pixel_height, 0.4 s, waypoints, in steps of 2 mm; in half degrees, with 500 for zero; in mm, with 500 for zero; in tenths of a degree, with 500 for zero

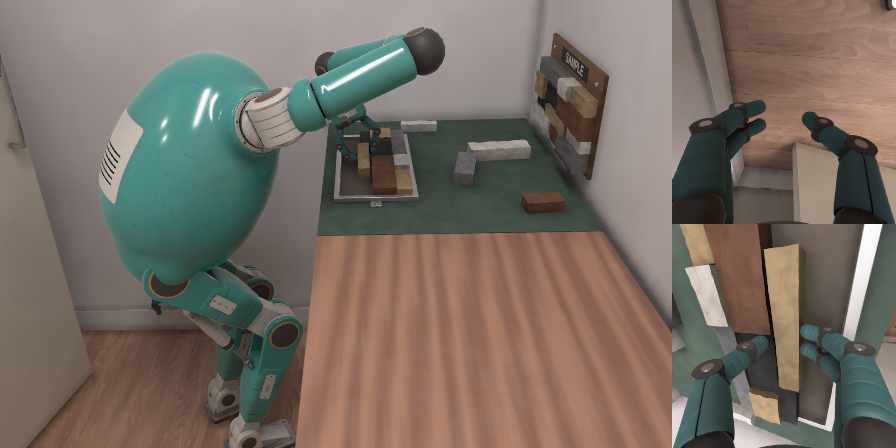R 48 640 1531, 33 94 -1, -94 33 3, 35, tips 0 -27 145, 12 26 147, -12 26 146. L -618 1236 1716, -6 100 5, -1 5 -100, 40, tips 0 29 146, 12 -28 147, -12 -28 147. Base. Camera 1484, -2 49 87, 100 3 0

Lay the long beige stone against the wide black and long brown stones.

R367150422500500500499t500500500i500499500m500500500 L160304124500500500501t500500500i500500500m500500500 B500500500
